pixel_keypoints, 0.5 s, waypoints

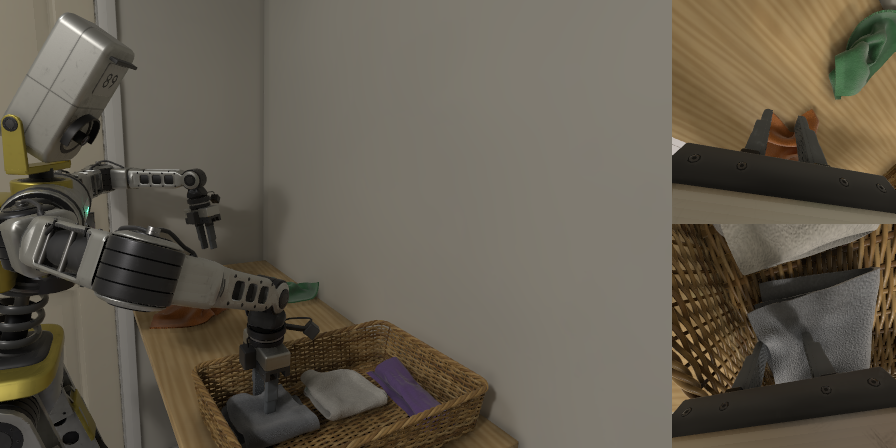R -134 323 835, -7 96 26, 51 26 -82, 46. L -398 65 1400, 16 97 19, 82 -3 -56, 30. Base. Camera 532, 4 -98 -21

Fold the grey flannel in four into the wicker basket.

R430650493421722495435751496 L364474500 B500500500
